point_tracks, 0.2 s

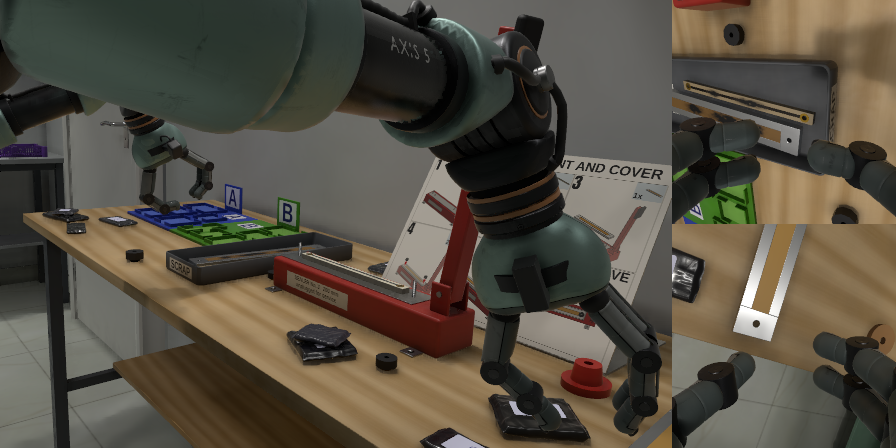R 180 133 428, 36 91 19, 86 -25 -45, 36, tips 0 -27 146, 12 26 147, -12 26 147. L -260 -36 1034, 31 82 48, -75 52 -41, 26, tips 0 22 130, 12 -21 130, -12 -21 131. Base. Camera 324, 4 -98 -19
0: (532.9, 256.8, 0.405)
1: (543.6, 410.0, 0.440)
2: (623.9, 401.7, 0.415)
3: (0.000, -0.027, 0.146)
4: (0.012, 0.026, 0.147)
5: (-0.012, 0.026, 0.147)
10: (155.6, 141.8, 0.977)
11: (175.7, 209.2, 1.024)
12: (197.9, 196.0, 1.043)
13: (0.000, 0.022, 0.130)
14: (0.012, -0.021, 0.130)
15: (-0.012, -0.021, 0.131)
base: (0.000, 0.000, 0.000)

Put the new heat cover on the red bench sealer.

0: (533.5, 257.1, 0.406)
1: (543.7, 410.2, 0.441)
2: (624.8, 401.8, 0.415)
10: (156.2, 142.0, 0.977)
11: (176.1, 209.3, 1.025)
12: (198.4, 196.1, 1.044)
13: (0.000, 0.021, 0.129)
base: (-0.004, -0.005, 0.108)
